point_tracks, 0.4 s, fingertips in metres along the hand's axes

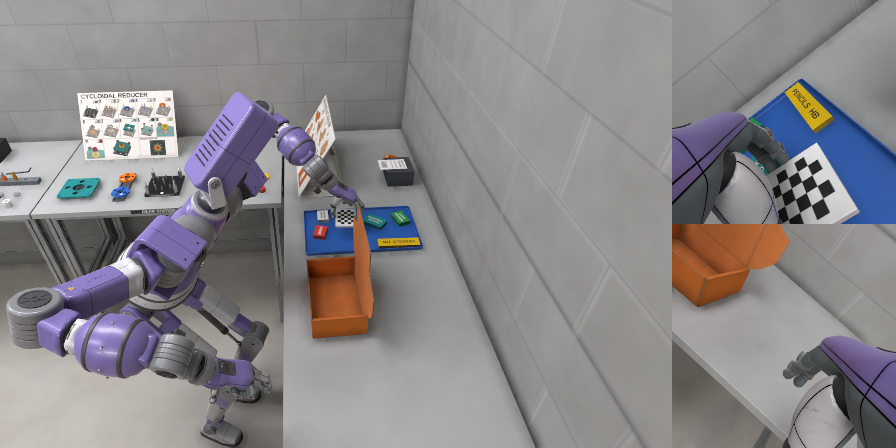R -216 380 1030, 0 78 62, 97 -16 20, 96, tips 15 -12 123, 24 106 124, 6 106 126, -10 40 66. L 36 -30 1660, 0 78 62, -100 1 -2, 70, tips 15 -4 124, 24 -89 125, 7 -89 125, -10 -42 56. Base. Camera 1093, 0 -78 -62
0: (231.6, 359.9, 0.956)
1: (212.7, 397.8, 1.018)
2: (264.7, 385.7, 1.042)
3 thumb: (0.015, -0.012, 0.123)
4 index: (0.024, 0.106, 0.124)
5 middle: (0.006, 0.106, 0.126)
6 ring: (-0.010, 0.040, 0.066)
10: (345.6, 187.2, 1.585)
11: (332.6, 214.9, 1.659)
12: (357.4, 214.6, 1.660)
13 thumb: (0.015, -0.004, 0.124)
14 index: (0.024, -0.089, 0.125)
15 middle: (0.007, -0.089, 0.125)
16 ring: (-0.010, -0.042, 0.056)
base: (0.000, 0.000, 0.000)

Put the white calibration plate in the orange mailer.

0: (231.6, 360.0, 0.956)
1: (212.7, 397.9, 1.018)
2: (264.6, 385.7, 1.042)
4 index: (0.024, 0.105, 0.124)
5 middle: (0.006, 0.106, 0.125)
6 ring: (-0.010, 0.040, 0.067)
10: (345.6, 190.1, 1.508)
11: (334.2, 219.1, 1.581)
12: (355.9, 218.6, 1.584)
13 thumb: (0.016, -0.023, 0.123)
14 index: (0.023, -0.079, 0.125)
15 middle: (0.006, -0.080, 0.125)
